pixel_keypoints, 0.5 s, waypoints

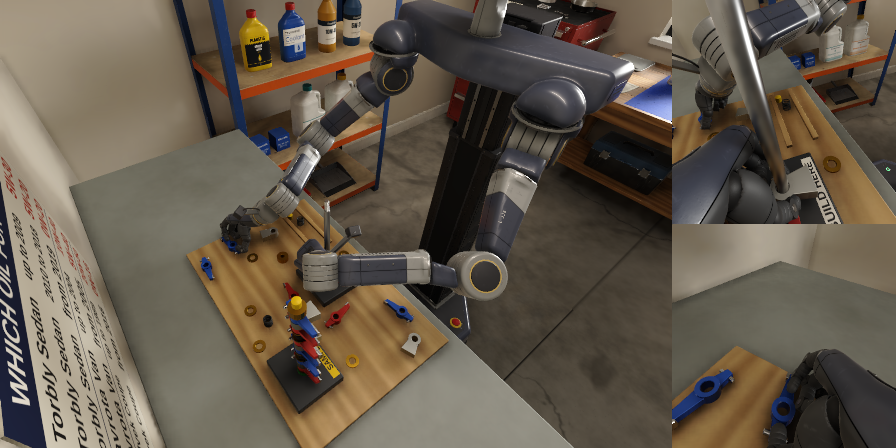R -297 64 1029, -33 86 39, -73 -50 46, 22, tips 17 21 107, 17 73 107, 6 43 75, -10 40 66, -22 39 60. L -19 98 912, 35 41 84, 64 56 -53, 10, tips 15 -29 124, 16 -64 125, 7 -45 63, -10 -43 56, -22 -42 51. Base. Camera 808, 1 -70 -72

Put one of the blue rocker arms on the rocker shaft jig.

R406477500399536502393527498t500505500i501493500m501500499r500500500l500500500 L472531500496563498487550502t500502500i500498500m500500500r500501500l501501501 B500500500
